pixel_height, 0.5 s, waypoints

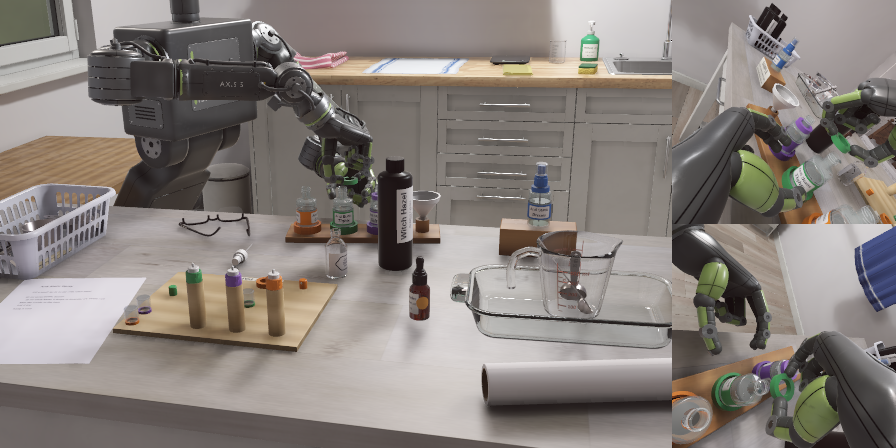R 17 405 1408, 10 98 -18, 84 1 55, 14, tips 17 26 107, 17 66 108, 6 45 63, -11 43 56, -22 42 51. L 14 447 1483, -17 25 -95, -98 0 18, 50, tips 15 -15 125, 23 -79 126, 6 -79 125, -10 -41 66, -21 -39 60. Base. Camera 512, -1 32 95, 100 3 0

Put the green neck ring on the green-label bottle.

R346184104501499503486t500507497i501492497m500500500r500500500l500500500 L348194064500500500501t500500500i500500500m500500500r500500500l500500499 B500500500
